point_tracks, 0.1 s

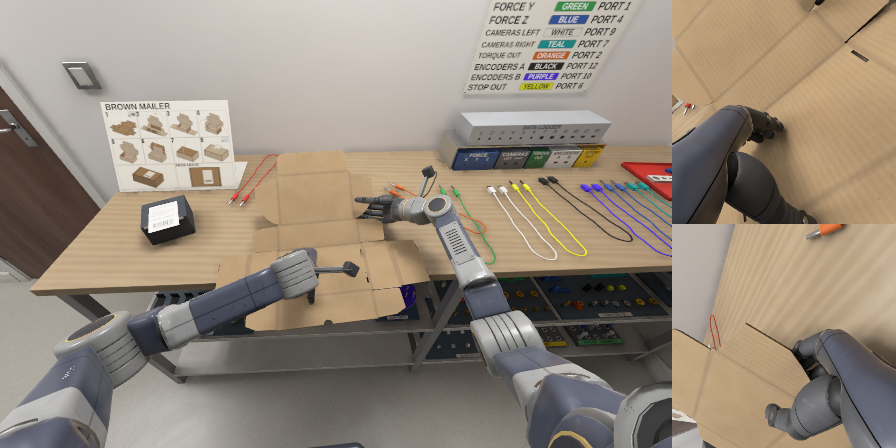R 71 -69 784, -98 -14 15, 15 1 99, 32, tips 15 26 124, 21 75 126, 4 71 126, -13 68 122, -28 67 109. L -64 142 680, 0 68 73, 8 73 -68, 96, tips 16 10 123, 21 -106 124, 3 -105 125, -13 -107 122, -28 -104 102. Base. Head -5 44. Camera 1470, 0 -72 -70
0: (400.4, 204.8, 0.766)
1: (358.6, 198.8, 0.758)
2: (359.6, 200.6, 0.810)
3: (0.015, 0.026, 0.124)
4: (0.021, 0.075, 0.126)
5: (0.004, 0.071, 0.126)
6: (-0.013, 0.068, 0.122)
7: (-0.028, 0.067, 0.109)
10: (306.3, 250.0, 0.592)
11: (310.1, 299.3, 0.641)
12: (309.6, 259.6, 0.719)
13: (0.016, 0.010, 0.123)
14: (0.021, -0.106, 0.124)
15: (0.003, -0.105, 0.125)
16: (-0.013, -0.107, 0.122)
17: (-0.028, -0.104, 0.102)
base: (0.000, 0.000, 0.000)
head: (-0.089, 0.768)

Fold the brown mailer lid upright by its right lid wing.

0: (402.3, 203.0, 0.754)
1: (359.9, 199.5, 0.742)
2: (360.3, 199.1, 0.790)
3: (0.015, 0.030, 0.124)
5: (0.004, 0.070, 0.125)
6: (-0.012, 0.067, 0.122)
7: (-0.027, 0.068, 0.109)
10: (306.2, 251.7, 0.599)
11: (310.0, 301.4, 0.644)
12: (309.6, 262.5, 0.725)
13: (0.015, 0.011, 0.123)
14: (0.021, -0.105, 0.125)
15: (0.004, -0.107, 0.126)
